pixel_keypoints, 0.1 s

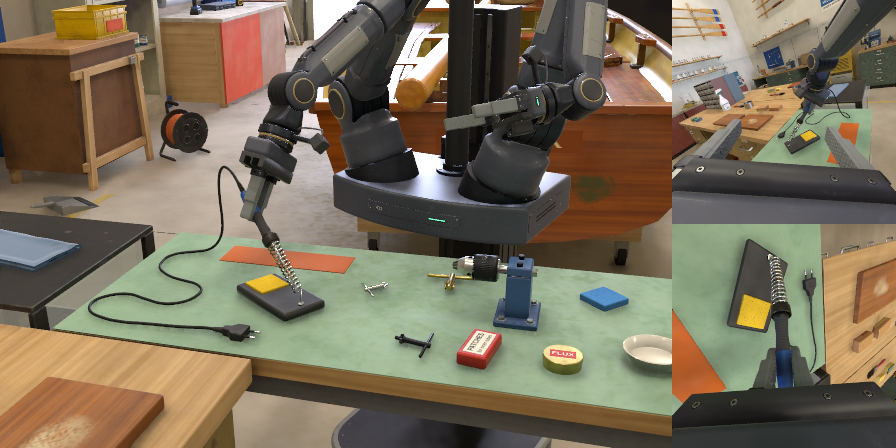R -143 -16 1356, -31 95 -10, -37 -21 -91, 18. L 217 -179 1343, -95 19 -25, -25 5 97, 110. Camera 596, -2 -94 -35

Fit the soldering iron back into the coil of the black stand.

R438386500426491511406477488 L690324500612350500643329500
